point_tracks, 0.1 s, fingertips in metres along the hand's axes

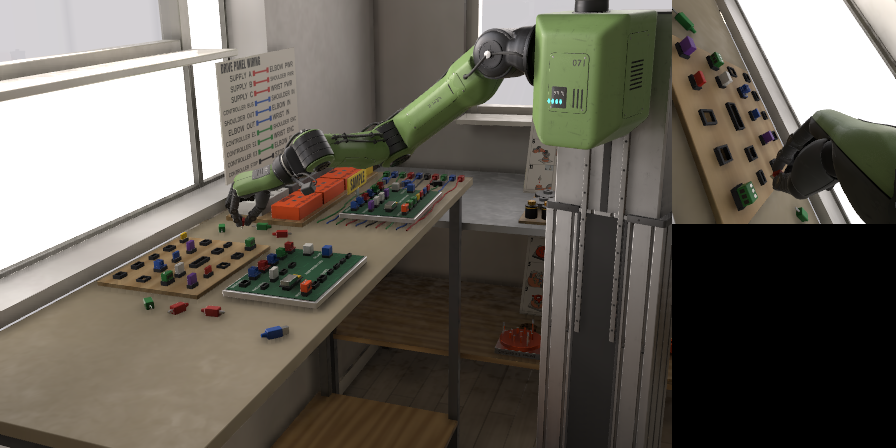R -194 -9 1625, -25 75 61, -97 -17 -18, 0, tips 15 40 125, 23 56 125, 5 55 125, -10 42 57. Base. Camera 545, -4 -95 -30
0: (253.8, 173.9, 1.552)
1: (248.0, 219.5, 1.627)
2: (238.6, 217.9, 1.623)
3 thumb: (0.015, 0.040, 0.125)
4 index: (0.023, 0.056, 0.125)
5 middle: (0.005, 0.055, 0.125)
6 ring: (-0.010, 0.042, 0.057)
base: (0.000, 0.000, 0.000)

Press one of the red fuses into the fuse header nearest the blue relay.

0: (268.8, 177.4, 1.545)
1: (255.2, 221.0, 1.620)
2: (246.2, 219.8, 1.611)
3 thumb: (0.017, 0.058, 0.118)
4 index: (0.021, 0.047, 0.122)
5 middle: (0.005, 0.046, 0.121)
6 ring: (-0.010, 0.042, 0.056)
